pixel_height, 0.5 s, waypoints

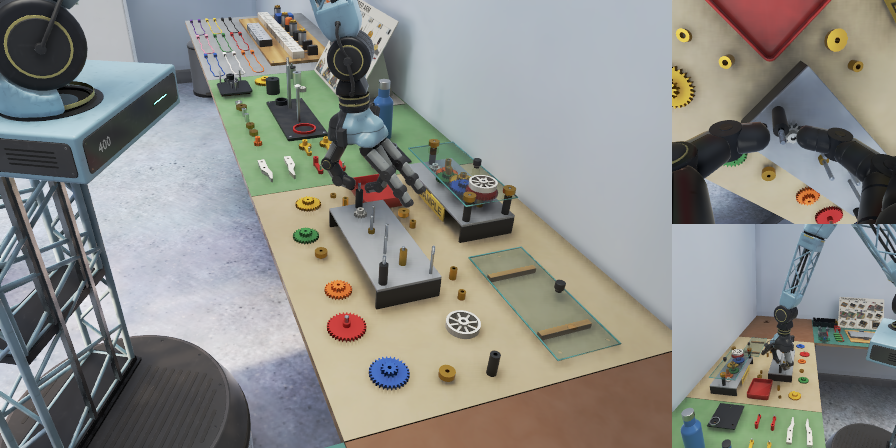R 52 575 1021, 9 99 -5, 86 -10 -50, 23, tips 0 -25 157, 30 120 161, 0 22 160, -30 119 161. Base. Camera 666, 0 54 84, 100 0 0

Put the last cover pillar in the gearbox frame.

R385188145499491499501t500500500i500503497m500501501r500505495
